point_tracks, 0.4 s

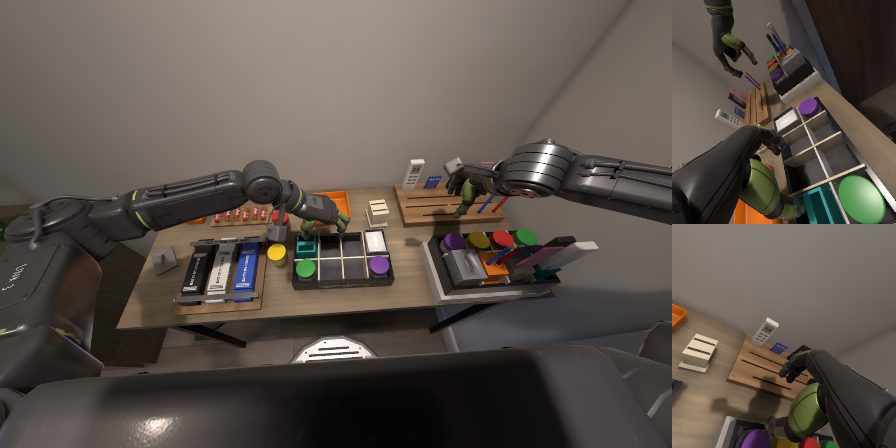R 293 -55 544, 0 56 83, 19 -81 55, 57, tips 15 11 125, 24 83 126, 6 83 126, -10 40 66, -22 39 59. L -32 26 583, 0 55 84, -98 15 -10, 71, tips 15 -4 125, 24 -89 126, 7 -90 125, -10 -40 66, -21 -39 59. Base. Head -3 56. Camera 620, 0 -56 -83
0: (482.6, 161.5, 0.444)
1: (457.4, 212.9, 0.522)
2: (454.2, 188.8, 0.565)
3: (0.015, 0.011, 0.125)
4: (0.024, 0.083, 0.126)
5: (0.006, 0.083, 0.126)
6: (-0.010, 0.040, 0.066)
7: (-0.022, 0.039, 0.059)
10: (320.3, 204.5, 0.483)
11: (305.5, 235.5, 0.579)
12: (340.0, 230.2, 0.587)
13: (0.015, -0.004, 0.125)
14: (0.024, -0.089, 0.126)
15: (0.007, -0.090, 0.125)
16: (-0.010, -0.040, 0.066)
17: (-0.021, -0.039, 0.059)
base: (0.000, 0.000, 0.000)
head: (-0.060, 0.973)

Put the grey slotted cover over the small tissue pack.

4: (0.024, 0.083, 0.125)
7: (-0.021, 0.040, 0.059)
10: (274.1, 206.6, 0.483)
11: (266.6, 238.9, 0.577)
12: (301.3, 230.8, 0.591)
13: (0.015, -0.003, 0.125)
14: (0.024, -0.090, 0.125)
16: (-0.010, -0.040, 0.065)
head: (-0.060, 0.971)
